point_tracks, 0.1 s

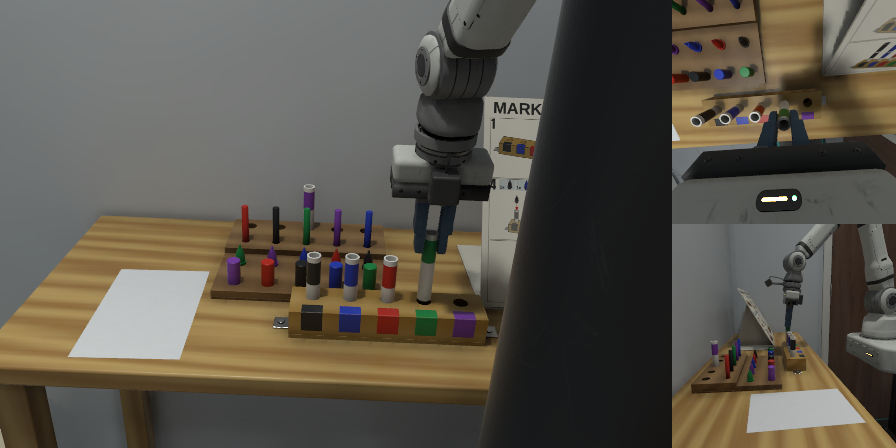R 117 22 751, -4 85 53, 100 4 0, 17. Base. Camera 463, 4 -90 -43
0: (441.9, 153.2, 0.688)
1: (414.6, 240.3, 0.751)
2: (444.1, 241.5, 0.751)
base: (0.000, 0.000, 0.000)

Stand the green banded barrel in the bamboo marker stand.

0: (441.5, 156.7, 0.689)
1: (420.9, 243.5, 0.753)
2: (437.0, 244.2, 0.753)
